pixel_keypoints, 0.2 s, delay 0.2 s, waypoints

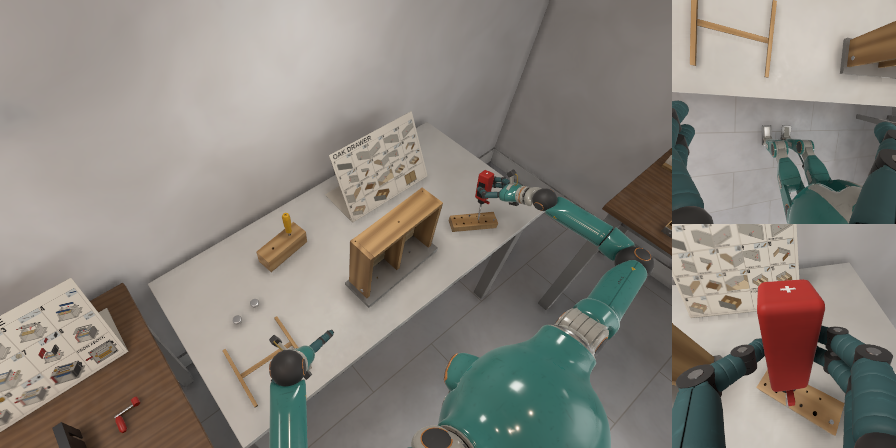R 539 -135 1555, -53 -25 81, 81 -45 39, 35, tips 0 -23 143, 12 29 147, -12 29 148. L -81 344 1095, 7 23 97, 72 -68 11, 126, tips 0 92 135, 12 -90 136, -12 -91 136. Base. Camera 1403, -2 -60 -80

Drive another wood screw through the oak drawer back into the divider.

R673457511642445507649437502t500540475i500462484m500462484 L460706500488669500447731500t500500500i500500500m500500500 B501500500
